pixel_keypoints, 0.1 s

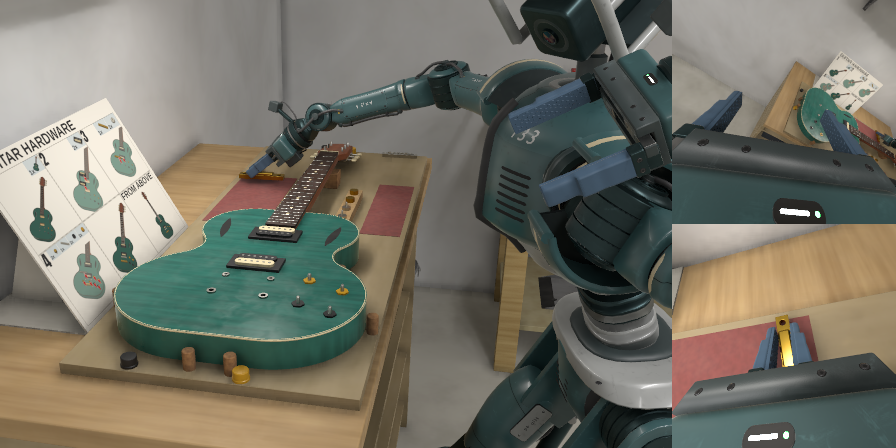R -189 -125 1739, -76 53 36, 16 -39 91, 18. L 182 -64 674, -89 39 25, -3 -60 80, 110. Base. Camera 616, 1 -92 -39

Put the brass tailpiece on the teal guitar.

R456361479416409484418404475 L834307499 B500500500
